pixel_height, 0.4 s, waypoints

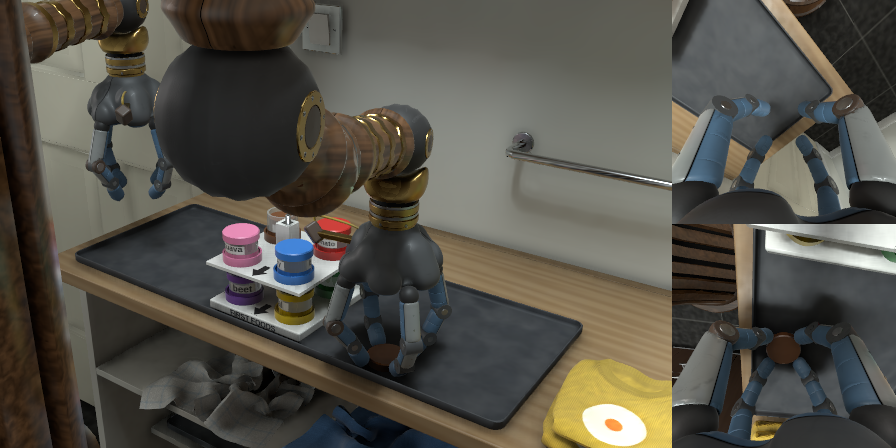R 71 550 873, -1 100 0, 95 0 31, 49, tips 0 -35 178, 34 0 177, 0 34 177, -34 0 177. L -320 448 1209, 0 100 0, -58 0 -82, 62, tips 0 41 179, 41 0 178, 0 -40 179, -40 0 178. Base. Camera 571, 0 39 92, 100 -1 0

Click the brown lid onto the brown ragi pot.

R387347024500500500483t500507498i491500497m500491497r510500497 L136182123500500500501t500500500i499500500m500500500r501500500 B500500500
